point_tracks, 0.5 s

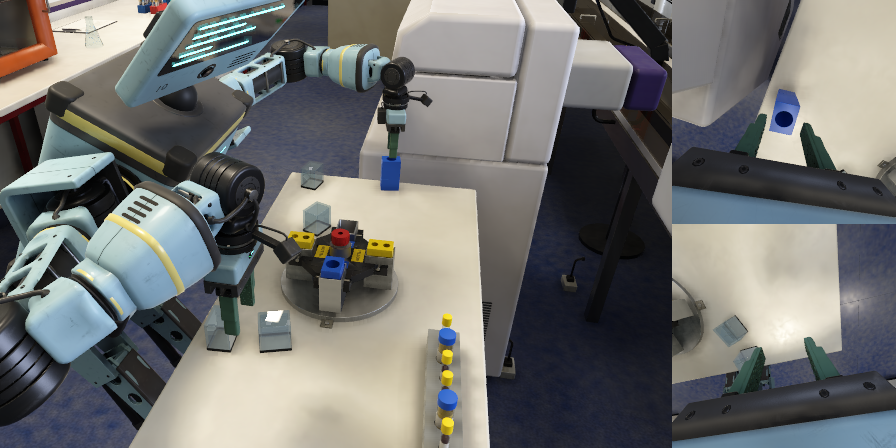R -140 128 811, -2 85 52, -19 51 -84, 55. L 153 -204 1515, -1 85 53, -1 53 -85, 48. Base. Camera 727, 1 -86 -52
0: (232.4, 241.9, 0.748)
1: (247.4, 294.7, 0.842)
2: (229.9, 328.0, 0.779)
10: (394.3, 105.7, 1.452)
11: (392.2, 153.4, 1.486)
12: (390.2, 143.1, 1.544)
base: (0.000, 0.000, 0.000)

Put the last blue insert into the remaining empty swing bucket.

10: (393.5, 114.2, 1.465)
11: (391.5, 161.3, 1.498)
12: (389.8, 151.0, 1.556)
